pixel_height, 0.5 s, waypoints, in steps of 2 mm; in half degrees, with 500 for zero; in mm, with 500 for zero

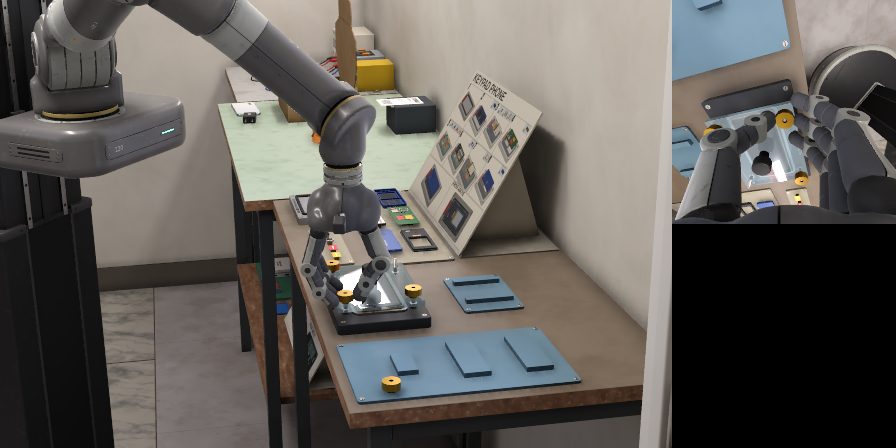R 0 662 1642, 0 100 1, -99 0 13, 22, tips 0 -23 176, 30 17 177, 0 23 179, -30 18 177. Camera 1523, -1 32 95, 100 2 0

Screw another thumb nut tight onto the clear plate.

R344287431500626500485t500505498i500500500m500495499r500500500
